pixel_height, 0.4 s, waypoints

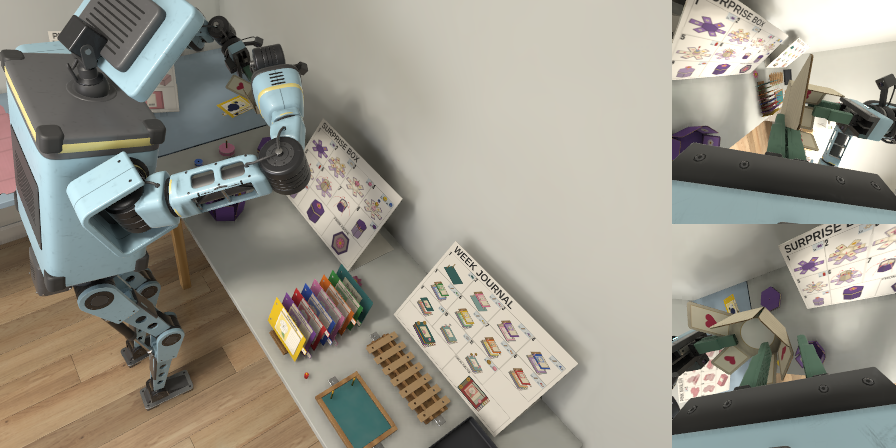R -70 830 1181, 4 88 47, 60 36 -72, 38. L -126 855 1290, 59 36 -72, -5 -88 -48, 1. Base. Camera 1267, 10 74 66, 99 -13 0

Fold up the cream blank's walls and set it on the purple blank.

R272101437500500500462 L256084412500500500499 B500500500
